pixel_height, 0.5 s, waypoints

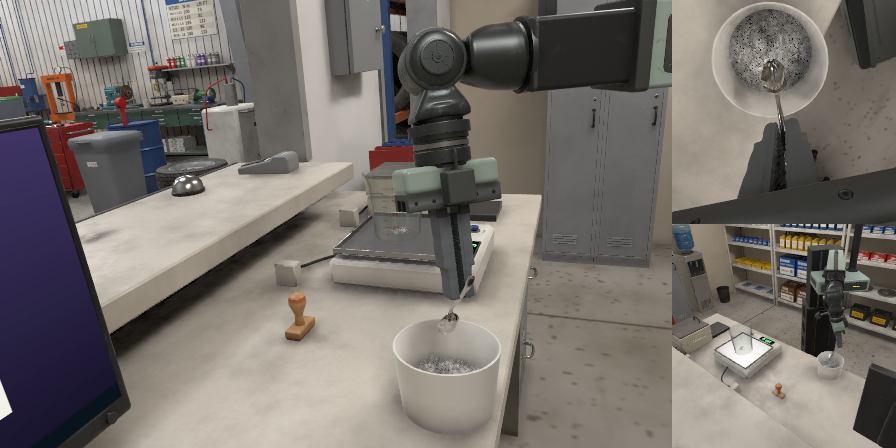R 119 263 545, 5 98 -21, 98 -1 22, 6. Camera 450, -3 30 95, 100 9 0

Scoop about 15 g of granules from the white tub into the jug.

R458329128499500500494
